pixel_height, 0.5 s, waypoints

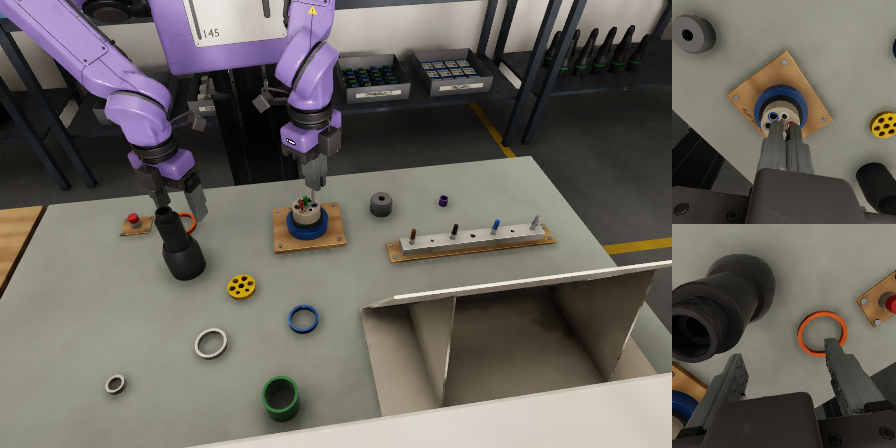R -294 510 534, 0 100 0, -93 0 37, 74. L -43 458 543, 0 100 0, -61 0 -79, 4. Base. Camera 601, -1 72 69, 100 2 0

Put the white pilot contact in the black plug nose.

R181206091500500500500 L312185129500498501496 B500500500
